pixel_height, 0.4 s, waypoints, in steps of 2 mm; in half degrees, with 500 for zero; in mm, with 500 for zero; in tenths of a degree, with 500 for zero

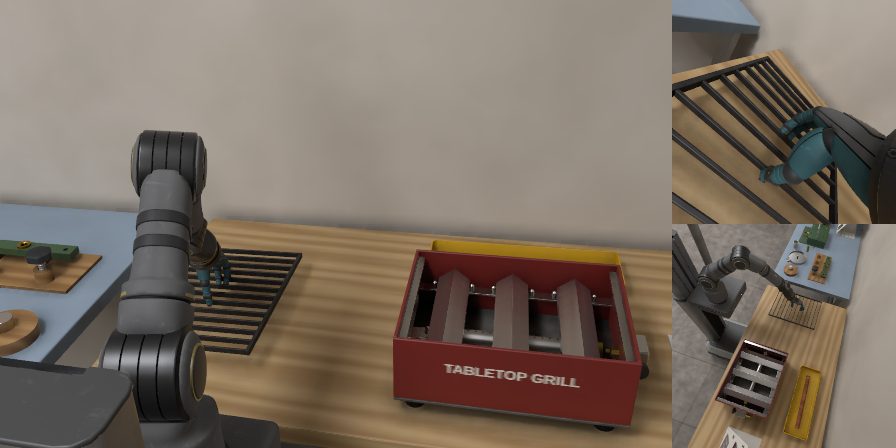R -268 754 1164, 0 100 0, 23 0 97, 53, tips 12 7 105, 19 72 105, 4 72 105. Base. Camera 1621, -2 47 88, 100 4 0

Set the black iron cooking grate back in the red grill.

R214286439500500500485t503540489i499478497m500480495 B500500500
